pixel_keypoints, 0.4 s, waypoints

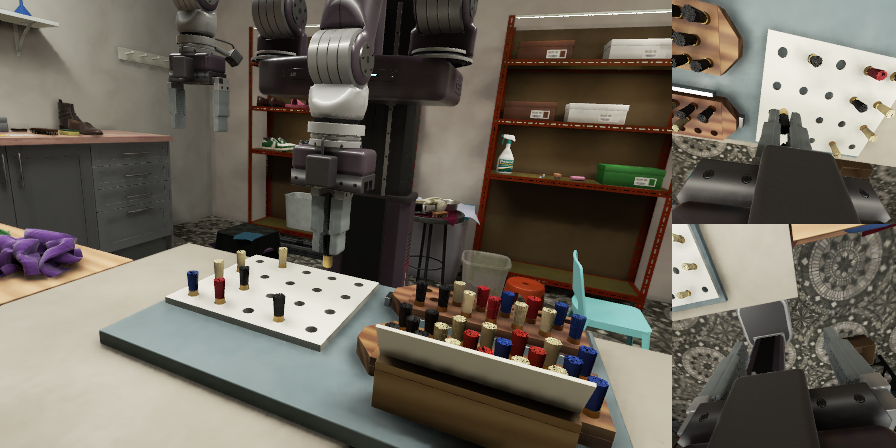R -263 -192 756, -6 97 26, -91 -16 39, 94. L -9 24 515, -7 97 25, -91 -16 38, 13. Base. Camera 270, 6 -97 -25

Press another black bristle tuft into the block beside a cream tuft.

R361250499387352499341347499 L597398514579531509594536520 B500500500
